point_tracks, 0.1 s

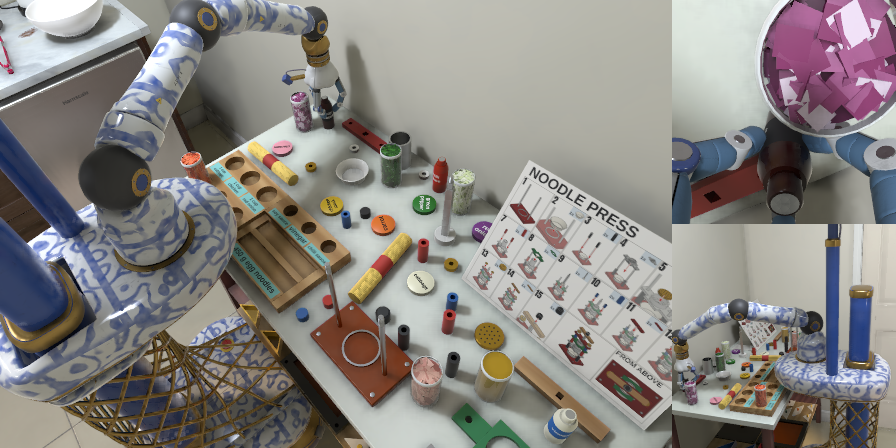R -27 -323 1332, 12 63 77, 34 -75 57, 29, tips 0 -23 146, 20 11 146, -19 11 145. Base. Camera 878, -10 -63 -77
0: (319.4, 70.1, 1.240)
1: (322.3, 113.1, 1.318)
2: (328.5, 102.4, 1.346)
3: (0.000, -0.023, 0.146)
4: (0.020, 0.011, 0.146)
5: (-0.019, 0.011, 0.145)
base: (0.000, 0.000, 0.000)

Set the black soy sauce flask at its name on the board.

0: (318.9, 66.3, 1.231)
1: (322.9, 108.2, 1.313)
2: (327.2, 100.8, 1.333)
3: (0.000, -0.012, 0.141)
4: (0.005, 0.003, 0.138)
5: (-0.005, 0.003, 0.138)
